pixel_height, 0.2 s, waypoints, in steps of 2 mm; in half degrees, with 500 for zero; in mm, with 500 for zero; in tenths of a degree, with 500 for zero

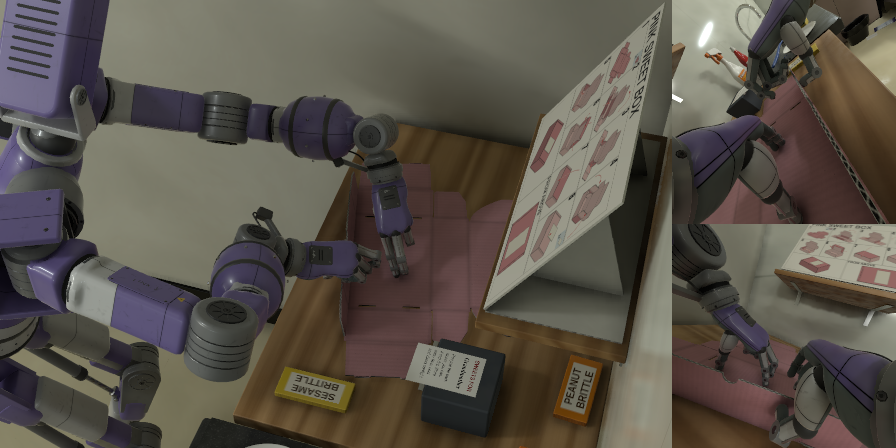R -16 1410 1200, 39 87 29, 92 -37 -12, 27, tips 15 19 106, 16 78 107, 6 43 74, -10 39 66. L 56 1449 1284, 19 98 -1, -9 3 100, 89, tips 8 4 125, 22 -101 126, 6 -99 126, -10 -41 61. Base. Camera 2304, -3 73 68, 100 4 0

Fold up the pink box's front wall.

R356267451497489496499t500500499i500500500m500500500r500500500 L394254419500500502501t507501500i501500500m500499500r500500502 B500500500
